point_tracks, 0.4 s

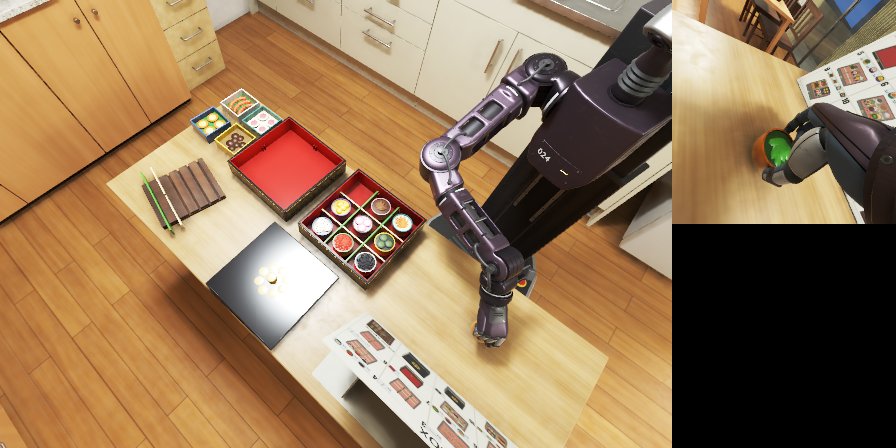R 349 247 833, -2 46 89, 4 89 -46, 35, tips 12 6 105, 13 70 105, 5 37 62, -8 34 55, -18 33 50. Base. Camera 879, 2 -46 -89
0: (507.4, 317.1, 0.726)
1: (481.7, 316.9, 0.845)
2: (487.1, 340.8, 0.820)
3: (0.012, 0.006, 0.105)
4: (0.013, 0.070, 0.105)
5: (0.005, 0.037, 0.062)
6: (-0.008, 0.034, 0.055)
7: (-0.018, 0.033, 0.050)
base: (0.000, 0.000, 0.000)

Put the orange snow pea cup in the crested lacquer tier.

0: (509.6, 315.7, 0.717)
1: (484.2, 319.3, 0.833)
2: (488.0, 336.0, 0.815)
3: (0.013, 0.020, 0.104)
4: (0.014, 0.056, 0.104)
5: (0.005, 0.037, 0.057)
6: (-0.008, 0.034, 0.052)
7: (-0.018, 0.033, 0.047)
